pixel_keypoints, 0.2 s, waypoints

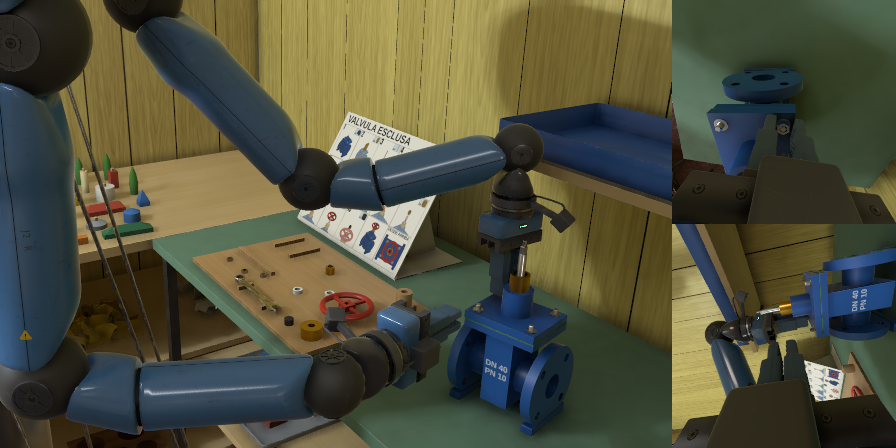R 150 128 1039, 69 -25 68, -2 93 36, 7. L 269 98 1231, -2 94 33, 82 -17 54, 19. Base. Camera 1497, 2 -93 -37

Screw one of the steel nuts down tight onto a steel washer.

R553688500611624499609655501 L673485500672586500660595500 B500500500
